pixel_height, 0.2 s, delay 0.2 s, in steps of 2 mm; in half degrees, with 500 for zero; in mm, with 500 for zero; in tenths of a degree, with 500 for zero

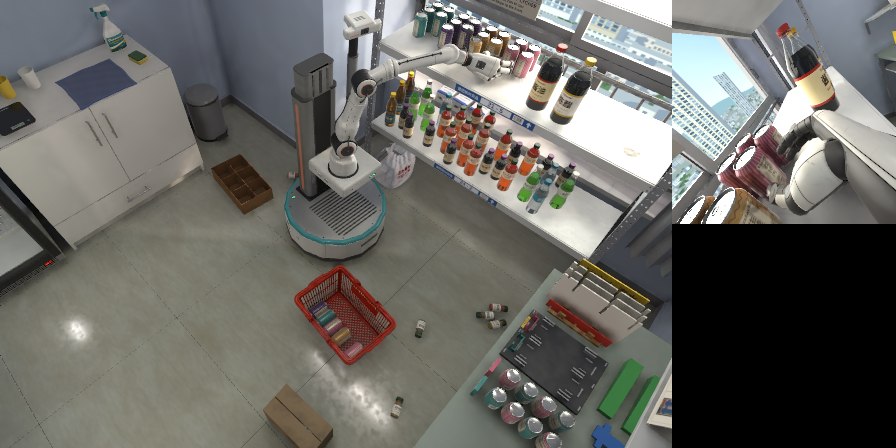R 800 1191 1830, 73 34 59, 63 0 -78, 53, tips 21 29 176, 34 103 178, 9 103 177, -14 57 94, -30 56 85. Base. Camera 2333, 0 81 59, 100 -1 0

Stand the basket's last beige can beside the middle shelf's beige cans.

R493062583500500500499t500501500i500500500m500500500r500500500l500500500
